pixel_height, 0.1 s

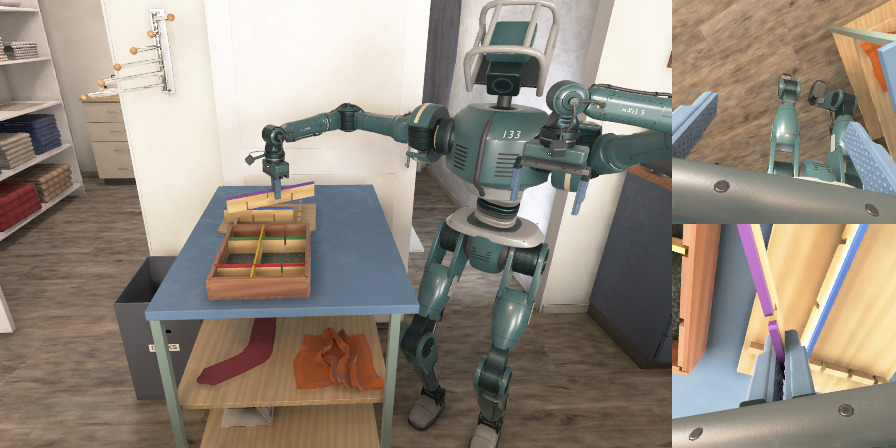R -202 525 1394, 0 100 -1, -54 0 84, 4. L 435 325 835, 0 100 0, -79 0 61, 110. Base. Camera 650, 0 41 91, 100 -1 0

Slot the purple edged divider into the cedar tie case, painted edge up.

R277199126500477500496 L543201324
